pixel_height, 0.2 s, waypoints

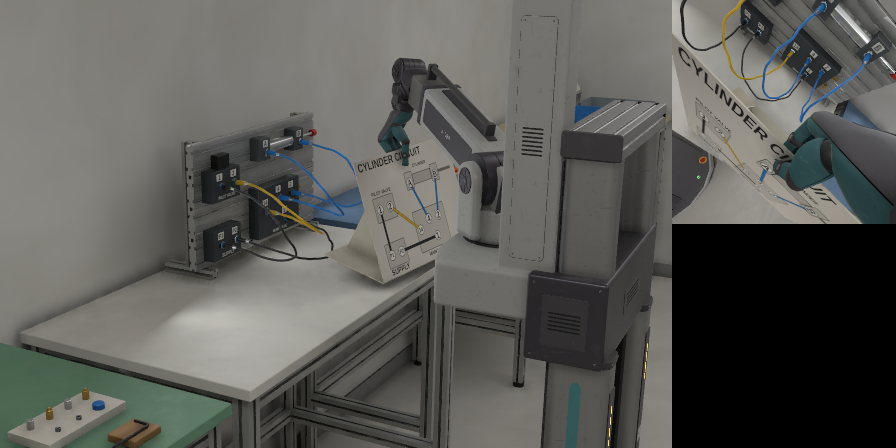R 174 533 2503, 40 88 -23, -76 47 46, 0, tips 15 43 122, 21 54 121, 3 53 122, -12 51 119, -27 63 107. Base. Camera 809, 0 27 96, 100 0 0

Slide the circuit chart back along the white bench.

R394163274499491500500t503532480i499481491m502490494r500498499l500500500
